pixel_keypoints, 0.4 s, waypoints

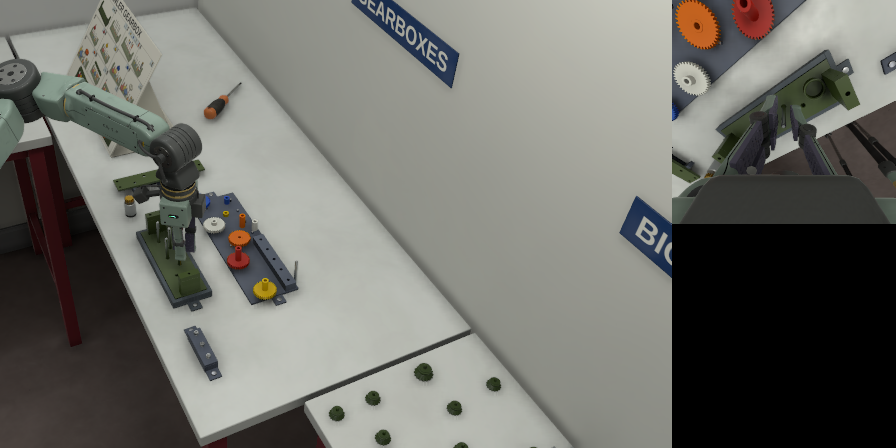R -304 47 1505, -9 74 67, -10 66 -74, 16. Base. Camera 1921, 9 -75 -66

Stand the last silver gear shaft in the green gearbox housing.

R347432474 B500500500
